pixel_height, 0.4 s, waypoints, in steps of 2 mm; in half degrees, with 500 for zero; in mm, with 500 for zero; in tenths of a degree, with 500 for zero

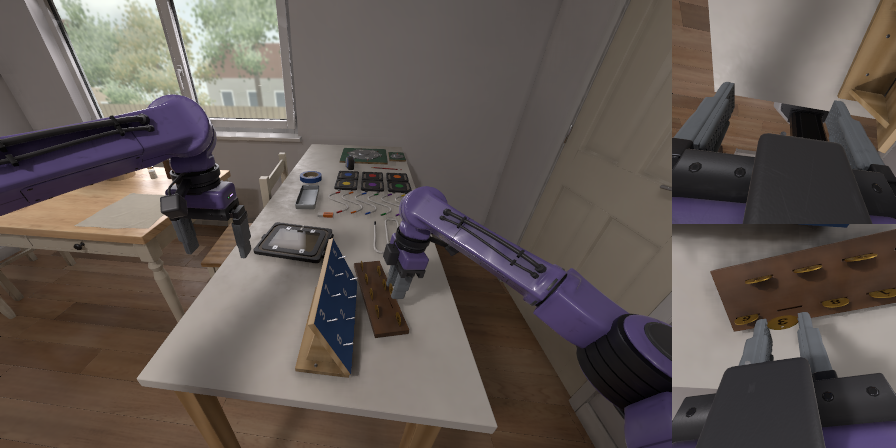R 139 444 438, -13 99 -1, -12 0 99, 29. L -219 291 390, 0 100 0, 99 0 -11, 94. Base. Camera 1368, 0 53 85, 100 0 0

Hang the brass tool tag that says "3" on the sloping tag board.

R368303503500528474472 L217246538 B500500500
